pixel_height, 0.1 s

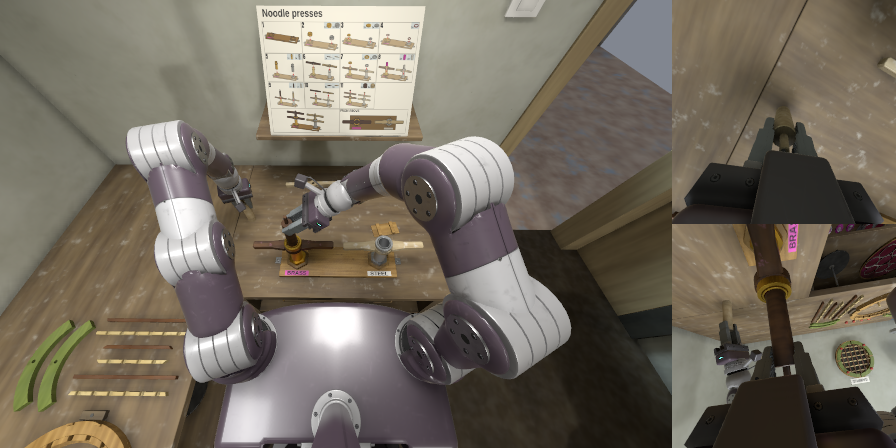R -127 524 337, -78 62 -6, 7 -1 -100, 29. L -332 664 513, -5 99 16, 95 0 30, 29. Base. Head 0 57. Camera 759, 0 84 54, 100 0 0

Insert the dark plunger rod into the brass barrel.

R289228214500500500490 L244204094500500500490 B500500500 E499500
